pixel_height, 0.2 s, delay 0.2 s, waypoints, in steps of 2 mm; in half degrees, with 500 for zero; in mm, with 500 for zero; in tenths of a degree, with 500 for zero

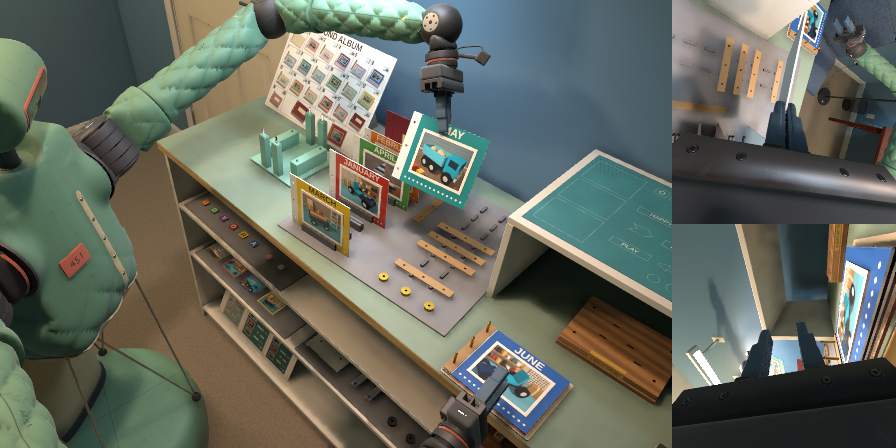R 291 842 532, 67 -21 71, 23 97 7, 31. L 234 633 1007, 6 79 -61, -60 -47 -65, 1. Base. Camera 1758, 1 67 74, 100 -1 0

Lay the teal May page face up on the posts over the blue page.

R490325490526491483500 L465157559478499516499 B500500500
